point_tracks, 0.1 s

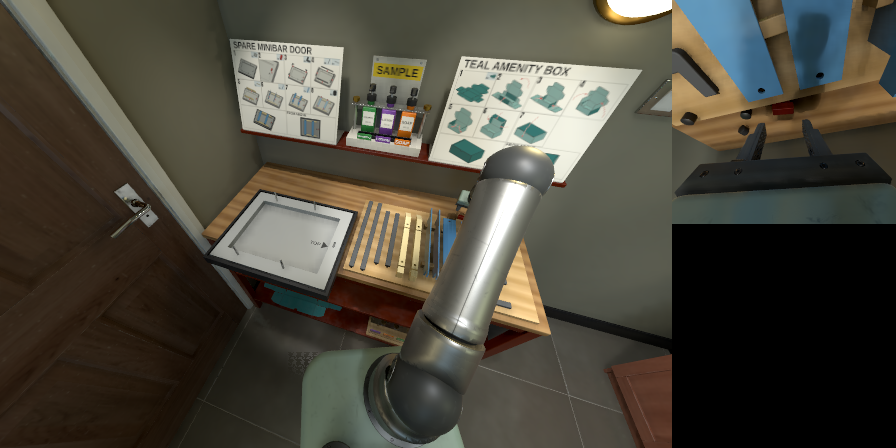R 524 -54 899, 23 25 94, -88 -36 31, 51. Base. Camera 697, 0 -66 -75
0: (476.4, 198.9, 0.787)
1: (475.1, 212.6, 0.888)
2: (456.2, 206.5, 0.911)
base: (0.000, 0.000, 0.000)

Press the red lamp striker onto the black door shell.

0: (473.8, 202.5, 0.801)
1: (472.9, 215.6, 0.902)
2: (454.4, 209.5, 0.925)
